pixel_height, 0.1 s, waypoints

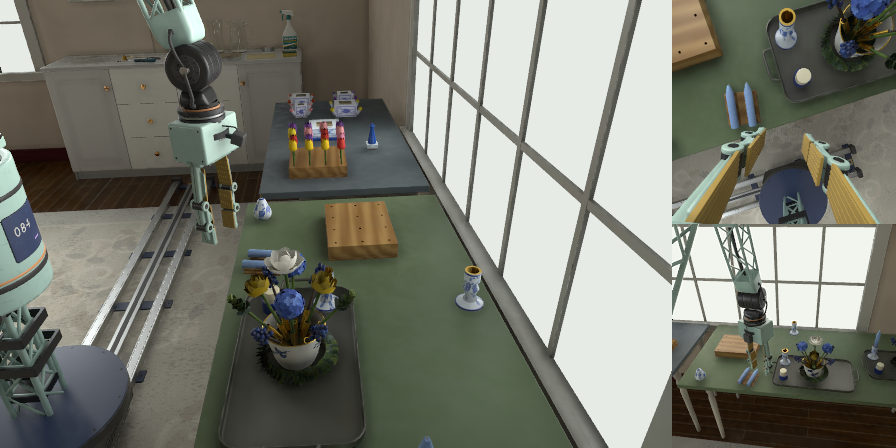R -269 516 955, 0 100 -1, -39 -1 -92, 66. Base. Camera 689, -1 48 88, 100 3 0

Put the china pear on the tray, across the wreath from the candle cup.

R232207162502484501508 B500500500
